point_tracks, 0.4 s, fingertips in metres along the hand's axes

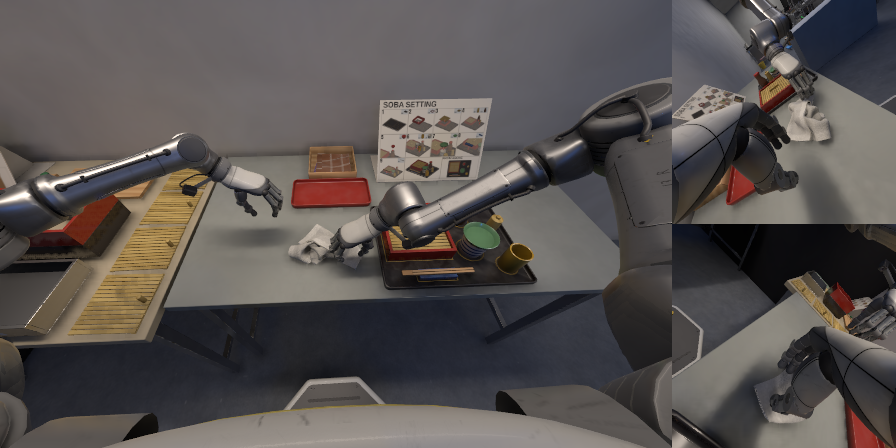R 45 90 677, -4 56 83, -99 11 -12, 42, tips 14 22 134, 25 80 135, 6 80 135, -11 80 131. L -209 -35 675, 9 63 77, -99 10 3, 44, tips 14 -21 134, 25 -81 136, 6 -81 135, -11 -82 131. Base. Head -3 50. Camera 1451, 0 -64 -77
0: (354.7, 232.1, 0.577)
1: (360.7, 252.6, 0.680)
2: (339.9, 255.2, 0.673)
3 thumb: (0.014, 0.022, 0.134)
4 index: (0.025, 0.080, 0.135)
5 middle: (0.006, 0.080, 0.135)
6 ring: (-0.011, 0.080, 0.131)
10: (247.3, 178.8, 0.582)
11: (251.9, 212.0, 0.676)
12: (273.8, 209.8, 0.674)
13 thumb: (0.014, -0.021, 0.134)
14 index: (0.025, -0.081, 0.136)
15 middle: (0.006, -0.081, 0.135)
16 ring: (-0.011, -0.082, 0.131)
base: (0.000, 0.000, 0.000)
head: (-0.051, 0.873)

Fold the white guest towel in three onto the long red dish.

0: (355.1, 233.3, 0.578)
1: (359.5, 253.2, 0.682)
2: (341.0, 254.7, 0.676)
3 thumb: (0.014, 0.027, 0.134)
4 index: (0.025, 0.077, 0.135)
5 middle: (0.006, 0.078, 0.135)
6 ring: (-0.011, 0.078, 0.131)
10: (247.3, 178.8, 0.582)
11: (251.9, 212.0, 0.676)
12: (273.8, 209.9, 0.674)
13 thumb: (0.014, -0.020, 0.134)
head: (-0.050, 0.873)
